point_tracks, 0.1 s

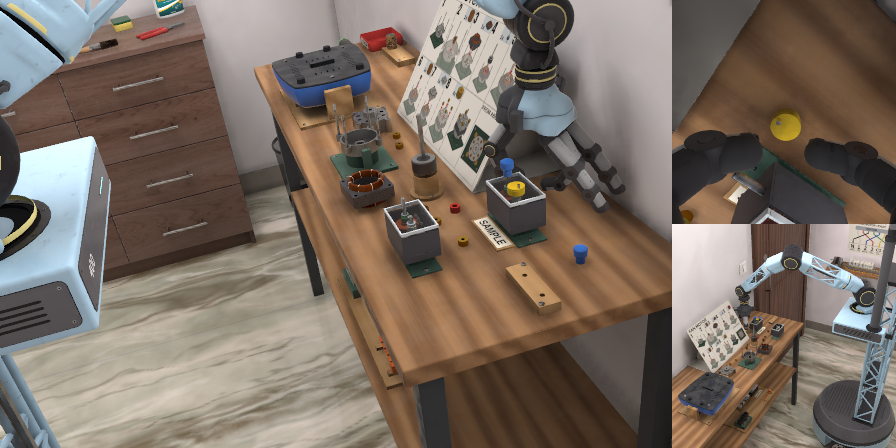R 321 -66 1136, 13 83 54, 76 27 -60, 29, tips 0 -27 158, 30 125 157, 0 25 160, -30 125 157. Camera 615, -16 -84 -51
0: (533.3, 115.5, 1.071)
1: (517.9, 179.4, 1.150)
2: (545.5, 186.3, 1.121)
3: (0.000, -0.027, 0.158)
4: (0.030, 0.125, 0.157)
5: (0.000, 0.025, 0.160)
6: (-0.030, 0.125, 0.157)

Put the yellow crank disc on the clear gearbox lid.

0: (533.7, 125.8, 1.083)
1: (518.5, 188.2, 1.162)
2: (546.0, 195.3, 1.133)
4: (0.030, 0.124, 0.157)
